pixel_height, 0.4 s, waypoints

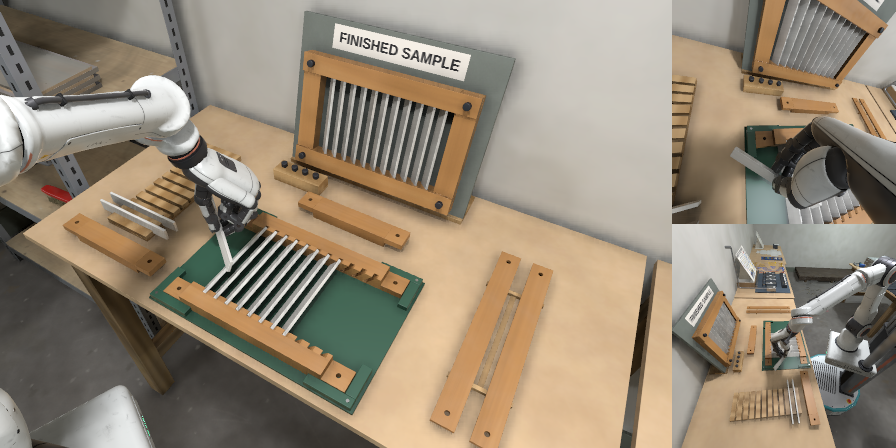R -232 653 642, -28 96 -8, 89 29 34, 0, tips 21 55 176, 34 76 178, 10 77 178, -14 60 80, -31 60 73. Base. Camera 736, 0 71 70, 100 0 0

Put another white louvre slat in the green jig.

R260245083496536513500t503529488i496486494m498486492r500500500l501500500 B500500500
